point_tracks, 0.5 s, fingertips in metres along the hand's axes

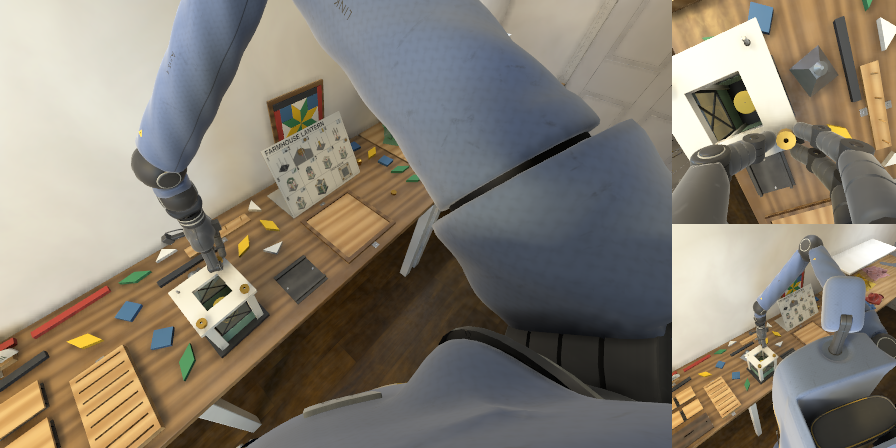R -344 103 813, 0 64 77, -37 -71 59, 19, tips 0 -21 176, 15 21 178, -15 19 178. Base. Camera 901, 0 -64 -77
0: (201.2, 233.2, 0.720)
1: (217.3, 263.7, 0.801)
2: (215.6, 253.1, 0.824)
3 thumb: (0.000, -0.021, 0.176)
4 index: (0.015, 0.021, 0.178)
5 middle: (-0.015, 0.019, 0.178)
base: (0.000, 0.000, 0.000)

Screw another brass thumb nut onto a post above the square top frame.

0: (200.4, 233.5, 0.720)
1: (213.7, 261.4, 0.807)
2: (217.8, 255.9, 0.819)
3 thumb: (0.000, 0.002, 0.166)
4 index: (0.015, 0.001, 0.171)
5 middle: (-0.015, 0.002, 0.171)
